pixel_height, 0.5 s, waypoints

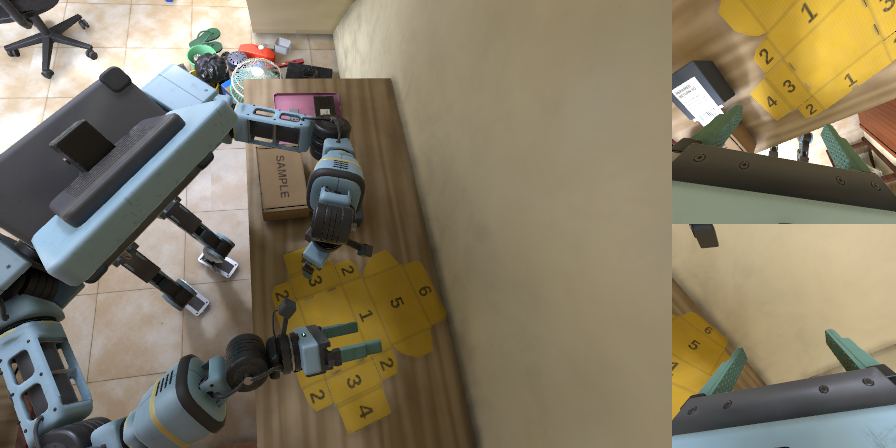R 130 660 42, 97 9 21, 16 -93 -33, 110. L 65 800 238, 0 100 0, -53 0 -85, 110. Base. Camera 1022, 11 92 37, 99 -12 0

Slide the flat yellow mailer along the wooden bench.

R349329273546520558500 L321254222 B500500500
